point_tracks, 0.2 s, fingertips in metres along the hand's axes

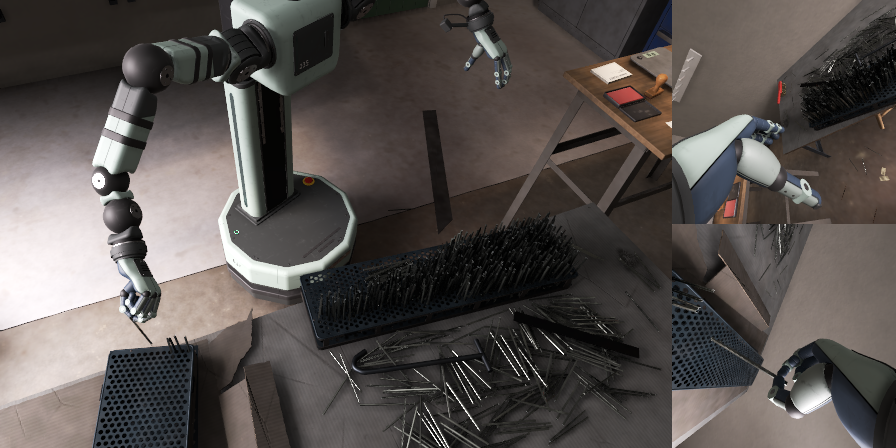R -385 183 998, -37 93 -2, 89 35 -29, 0, tips 16 32 91, 16 45 92, 5 37 55, -8 35 49. L 368 -369 1318, -4 64 76, -73 -54 42, 81, tips 13 10 103, 18 -89 104, 3 -89 105, -11 -90 102. Base. Camera 1161, 4 -65 -76
0: (154.8, 261.0, 1.001)
1: (126.6, 318.1, 1.001)
2: (134.8, 322.3, 0.995)
3 thumb: (0.016, 0.032, 0.091)
4 index: (0.016, 0.045, 0.092)
5 middle: (0.005, 0.037, 0.055)
6 ring: (-0.008, 0.035, 0.049)
10: (495.8, 30.2, 1.227)
11: (465.8, 66.3, 1.339)
12: (500.1, 83.4, 1.297)
13 thumb: (0.013, 0.010, 0.103)
14 index: (0.018, -0.089, 0.104)
15 middle: (0.003, -0.089, 0.105)
16 ring: (-0.011, -0.090, 0.102)
base: (0.000, 0.000, 0.000)

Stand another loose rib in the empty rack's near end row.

0: (155.1, 260.5, 1.001)
1: (126.9, 317.6, 1.001)
2: (135.2, 321.9, 0.995)
3 thumb: (0.016, 0.036, 0.089)
4 index: (0.017, 0.041, 0.090)
10: (495.7, 30.2, 1.227)
11: (465.8, 66.3, 1.339)
12: (500.1, 83.3, 1.297)
